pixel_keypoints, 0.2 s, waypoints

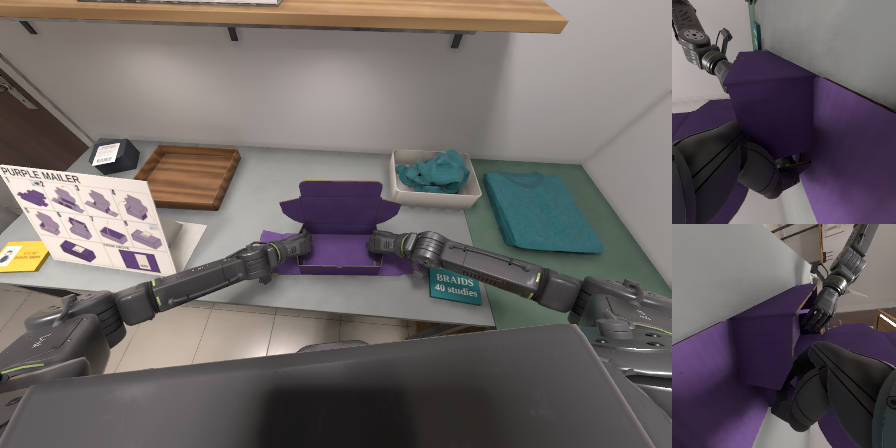R 127 59 707, 0 -8 100, -100 -1 0, 0, tips 14 31 90, 16 43 91, 5 38 52, -9 35 47, -18 35 43. L -106 52 726, 2 -29 96, -100 4 3, 0, tips 13 -25 104, 18 -35 103, 4 -40 105, -10 -43 102, -23 -44 92. Base. Head -6 57. Camera 663, 0 -54 -84

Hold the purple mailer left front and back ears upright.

R547537504543527503534527503t502512493i503488491m500500500r500500500l500500500 L460546504464523503470522503t502478493i498506497m500509495r501504498l501502499 B500500500
